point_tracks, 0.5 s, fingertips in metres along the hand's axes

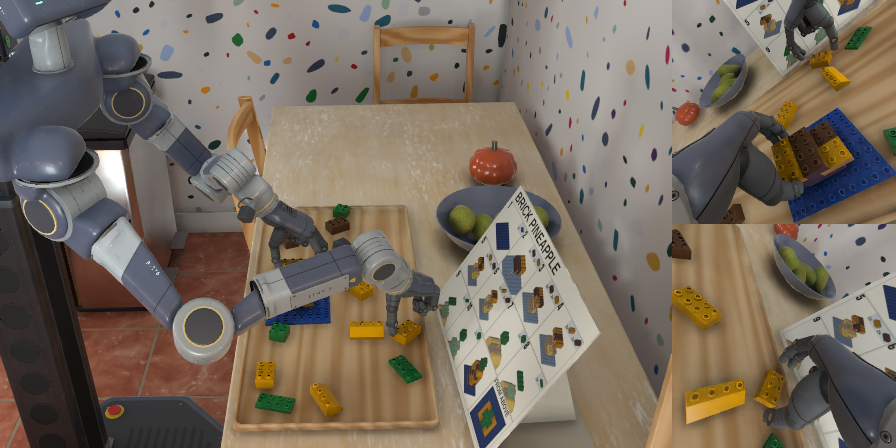R 133 176 1477, 2 84 54, 67 -41 62, 66, tips 15 6 125, 24 87 125, 6 87 125, -10 41 66, -22 39 60. L -79 81 1590, 1 86 52, -100 3 -3, 57, tips 15 -11 124, 24 -83 125, 6 -83 125, -10 -42 56, -22 -41 51. Base. Camera 1734, -2 -84 -54
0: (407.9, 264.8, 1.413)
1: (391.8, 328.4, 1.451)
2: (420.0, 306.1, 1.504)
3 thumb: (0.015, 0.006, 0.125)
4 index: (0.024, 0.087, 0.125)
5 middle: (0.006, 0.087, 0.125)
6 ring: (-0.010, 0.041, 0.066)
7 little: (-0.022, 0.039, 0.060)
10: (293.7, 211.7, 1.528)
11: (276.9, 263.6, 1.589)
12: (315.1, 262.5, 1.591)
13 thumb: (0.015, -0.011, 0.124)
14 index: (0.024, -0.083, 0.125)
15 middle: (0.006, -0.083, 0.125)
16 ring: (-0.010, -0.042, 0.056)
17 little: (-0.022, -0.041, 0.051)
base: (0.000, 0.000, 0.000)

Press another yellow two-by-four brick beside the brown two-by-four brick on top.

0: (407.8, 264.9, 1.412)
1: (391.6, 328.5, 1.450)
2: (420.0, 306.1, 1.503)
4 index: (0.024, 0.088, 0.125)
5 middle: (0.006, 0.088, 0.125)
6 ring: (-0.010, 0.041, 0.065)
7 little: (-0.021, 0.039, 0.059)
10: (293.6, 219.2, 1.537)
11: (280.4, 270.4, 1.598)
12: (311.2, 269.5, 1.600)
13 thumb: (0.019, -0.054, 0.112)
14 index: (0.022, -0.059, 0.121)
15 middle: (0.005, -0.063, 0.120)
16 ring: (-0.011, -0.043, 0.056)
17 little: (-0.022, -0.042, 0.051)
